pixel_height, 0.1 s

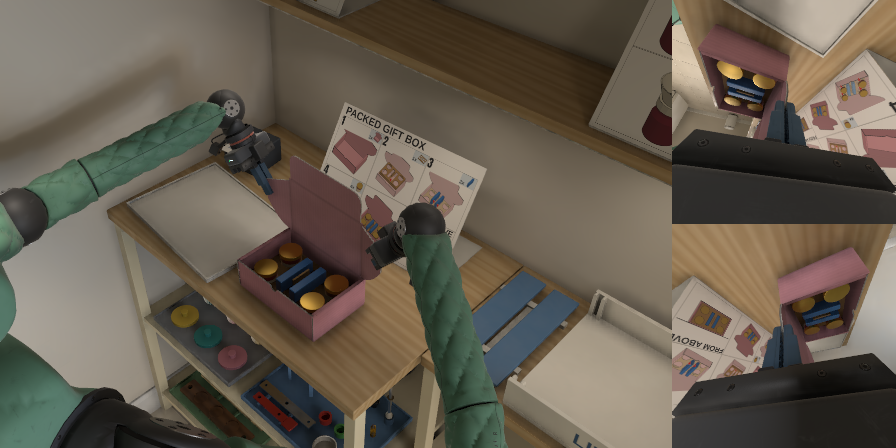R 93 1047 1115, -31 84 45, -82 1 -57, 2. L -152 1049 1361, 45 84 -30, 57 -1 82, 2. Base. Camera 1225, 0 65 76, 100 0 0

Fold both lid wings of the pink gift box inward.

R375261178500516501498 L266189177499484500498 B500500500
